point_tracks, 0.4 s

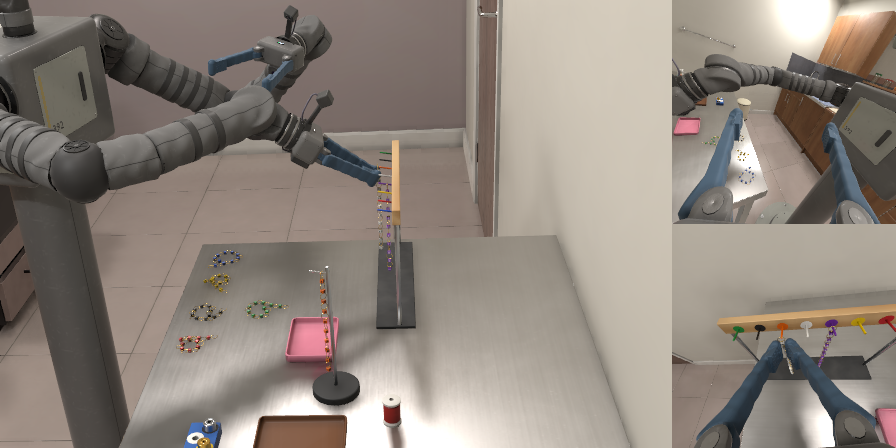R 67 -92 1674, 86 43 28, 6 44 -89, 5. L -196 -301 1807, -55 46 -69, -83 -35 43, 124. Camera 871, -6 -89 -44
0: (315.5, 144.9, 1.641)
1: (369.8, 171.5, 1.685)
2: (371.2, 176.7, 1.662)
10: (274.1, 55.9, 1.891)
11: (211.3, 65.6, 1.838)
12: (266.8, 85.4, 1.776)

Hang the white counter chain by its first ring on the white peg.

0: (306.6, 145.0, 1.635)
1: (361.6, 172.2, 1.678)
2: (362.4, 177.8, 1.654)
